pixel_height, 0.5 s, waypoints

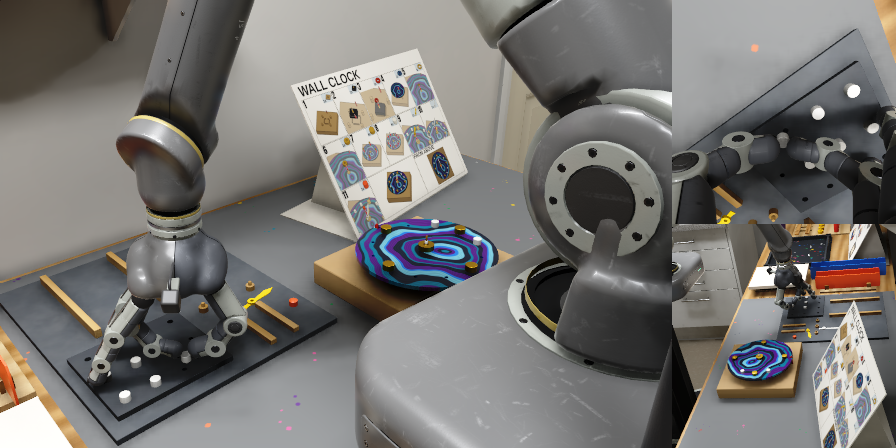R -193 489 625, -5 100 0, -99 -5 -10, 5, tips 0 -16 158, 30 100 175, 0 13 160, -30 99 175. Base. Camera 529, 0 44 90, 100 1 0

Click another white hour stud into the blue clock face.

R327289078500520500495t500504498i500500500m500495498r500500500 B500500500
